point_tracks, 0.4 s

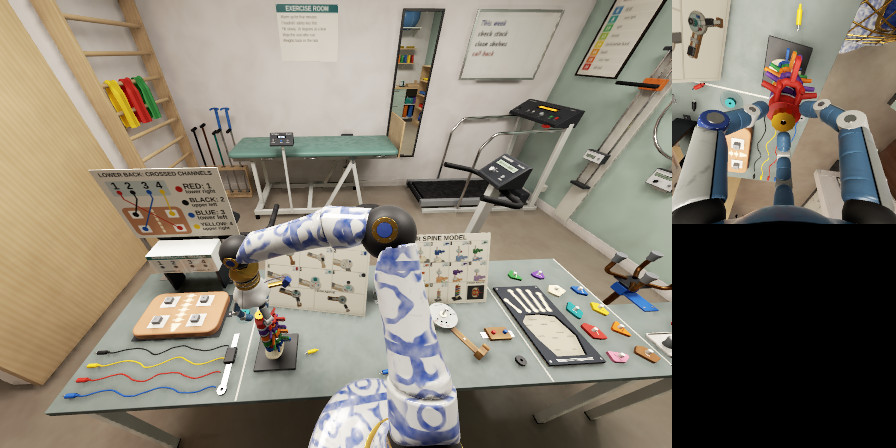R -218 260 645, -1 79 61, -23 59 -77, 41, tips 0 -28 147, 25 14 146, -25 14 147. Base. Camera 852, 0 -79 -61
0: (249.9, 287.5, 0.572)
1: (264.2, 304.0, 0.669)
2: (253.8, 323.1, 0.621)
3: (0.000, -0.028, 0.147)
4: (0.025, 0.014, 0.146)
5: (-0.025, 0.014, 0.147)
base: (0.000, 0.000, 0.000)

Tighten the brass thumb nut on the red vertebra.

0: (249.6, 287.7, 0.571)
1: (254.7, 307.1, 0.660)
2: (263.0, 319.6, 0.630)
3: (0.000, -0.023, 0.147)
4: (0.018, 0.010, 0.146)
5: (-0.020, 0.012, 0.147)
